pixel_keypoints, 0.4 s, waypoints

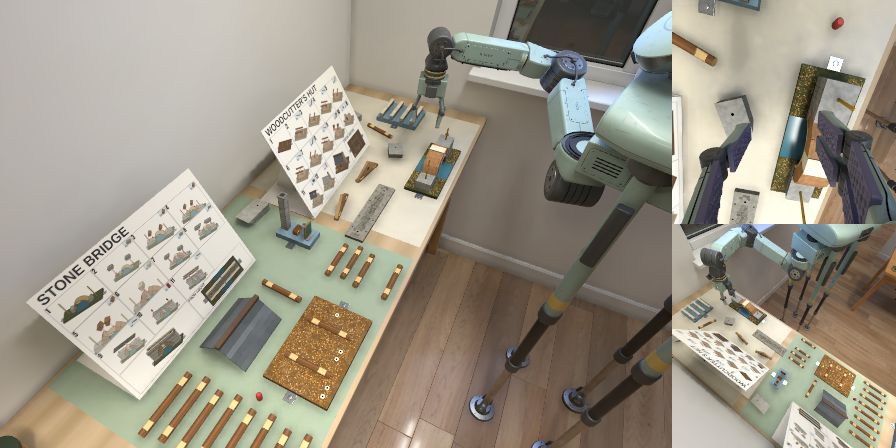R 295 -343 1359, 0 69 72, 97 18 -18, 65. Base. Camera 887, 0 -69 -72

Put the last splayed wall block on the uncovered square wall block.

R563323545547370537572371547 B500500500
